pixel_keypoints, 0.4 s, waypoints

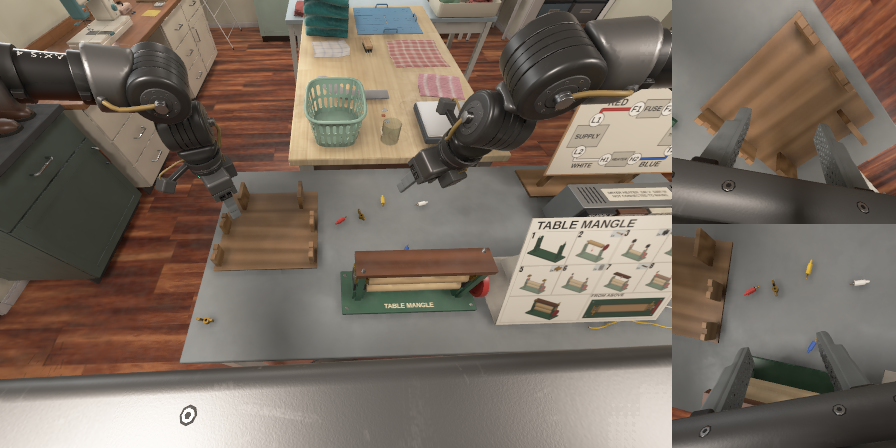R 174 -91 552, -21 24 95, 91 -31 28, 64. L -255 -49 611, 0 56 83, -61 -66 44, 64. Base. Camera 694, 0 -56 -83

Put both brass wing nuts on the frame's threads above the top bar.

R589403615547444599581446581 L363452501387480508384524494 B500500500
